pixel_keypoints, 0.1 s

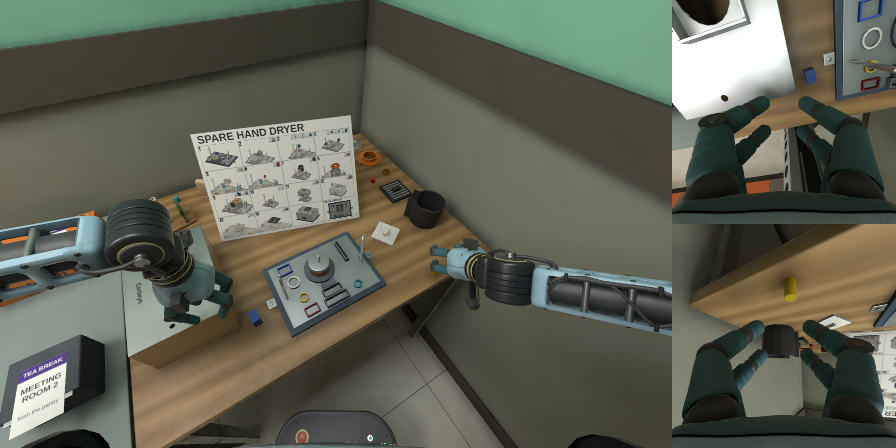R 273 76 651, -3 -6 100, -100 5 -3, 39, tips 19 -28 131, 19 27 131, -19 27 131, -19 -28 131. L -238 154 495, 0 64 77, 97 -20 16, 29, tips 19 23 131, 19 -22 131, -19 -23 131, -19 23 131. Base. Camera 1462, 0 -63 -77

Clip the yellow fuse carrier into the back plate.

R624520564614545537594545539t500500500i500500500m500500500r500500500 L343575501385616500361625502t500500500i500500500m500500500r500500500 B500500500
